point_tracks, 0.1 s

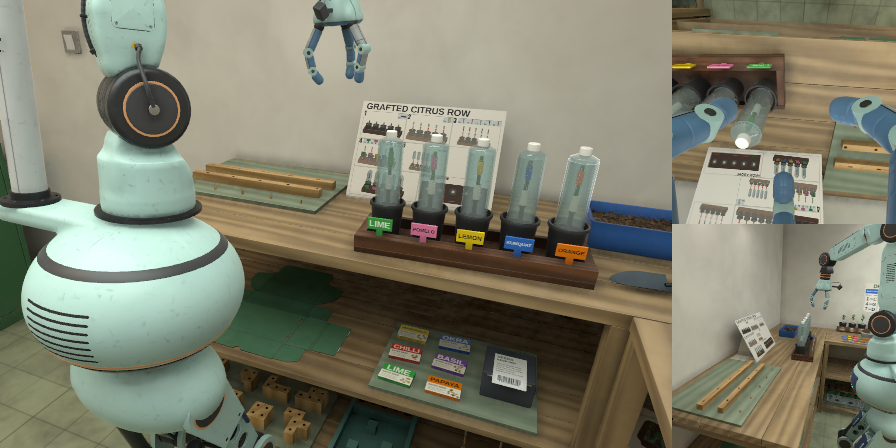R 12 -292 914, 8 91 40, -65 -26 71, 75, tips 0 -46 146, 39 22 147, -39 22 147. Base. Camera 474, 2 -92 -39
0: (336.8, 6.1, 0.865)
1: (358.0, 74.4, 0.880)
2: (325.9, 72.8, 0.947)
3: (0.000, -0.046, 0.146)
4: (0.039, 0.022, 0.147)
5: (-0.039, 0.022, 0.147)
base: (0.000, 0.000, 0.000)

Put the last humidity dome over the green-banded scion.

done
